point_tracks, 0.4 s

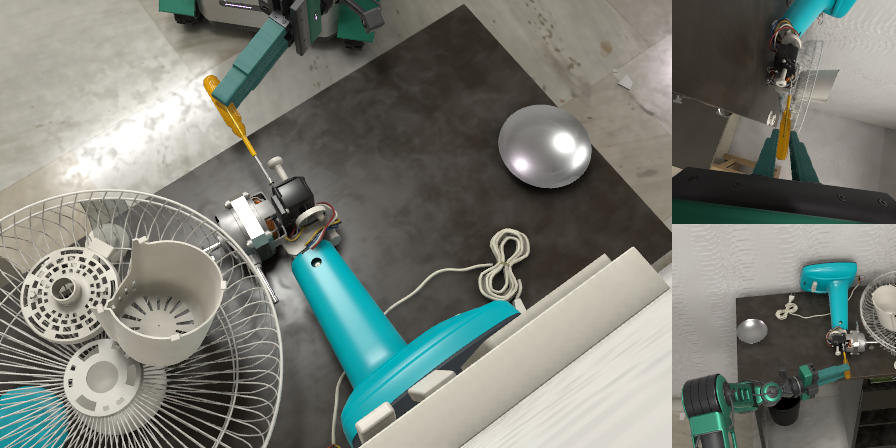R -135 -156 932, -59 79 -15, -1 -20 -98, 20. Camera 901, 0 -35 -94
0: (284.4, 23.7, 0.950)
1: (228.4, 102.6, 0.952)
2: (223.5, 91.0, 0.913)

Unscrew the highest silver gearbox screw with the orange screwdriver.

0: (285.8, 26.1, 0.954)
1: (228.7, 101.0, 0.941)
2: (226.8, 94.7, 0.921)
